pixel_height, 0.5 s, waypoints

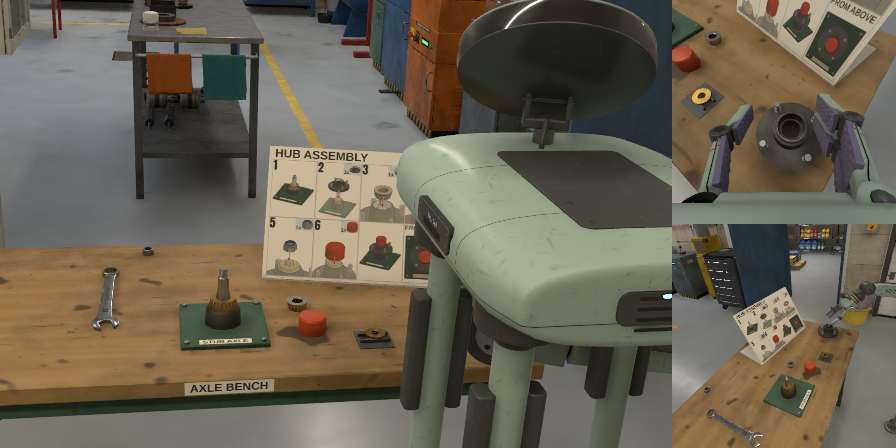R 317 740 1661, -57 64 52, 68 0 73, 71. Base. Camera 864, 2 37 93, 100 -5 0

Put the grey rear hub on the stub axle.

R471289079501504499500 B500500500
